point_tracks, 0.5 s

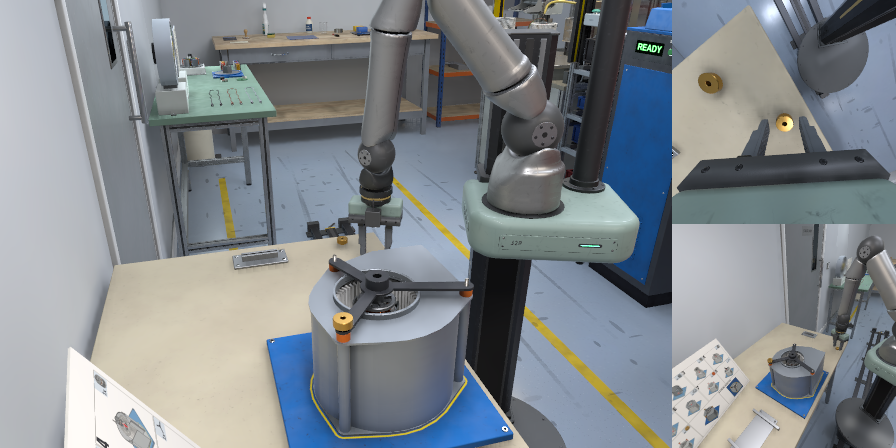R 87 59 1205, 2 91 42, 98 8 -21, 42. Base. Camera 586, -2 -91 -42
0: (374.9, 199.3, 1.154)
1: (360.3, 248.3, 1.211)
2: (388.3, 250.7, 1.198)
base: (0.000, 0.000, 0.000)

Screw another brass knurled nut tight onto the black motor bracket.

0: (375.3, 203.4, 1.157)
1: (360.7, 252.0, 1.214)
2: (388.6, 254.4, 1.202)
